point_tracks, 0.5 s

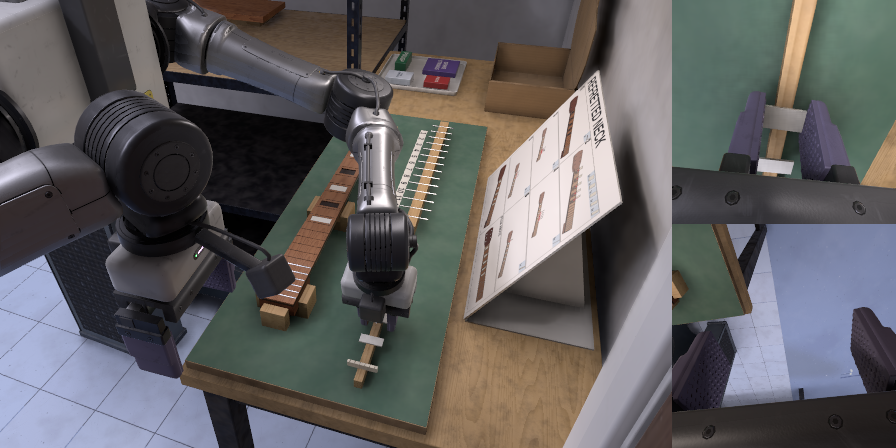R -135 84 482, 1 78 62, -29 60 -75, 94. L 66 134 782, 8 64 76, 95 18 -25, 29. Base. Camera 638, -1 -78 -62
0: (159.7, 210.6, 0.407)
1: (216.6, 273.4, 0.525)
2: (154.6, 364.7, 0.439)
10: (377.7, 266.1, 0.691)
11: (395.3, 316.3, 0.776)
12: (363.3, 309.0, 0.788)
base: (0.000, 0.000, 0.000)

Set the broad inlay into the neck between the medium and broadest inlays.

0: (159.8, 210.7, 0.407)
1: (216.7, 273.5, 0.524)
2: (154.6, 364.8, 0.439)
10: (372.6, 208.9, 0.713)
11: (387.2, 266.2, 0.796)
12: (359.8, 260.5, 0.807)
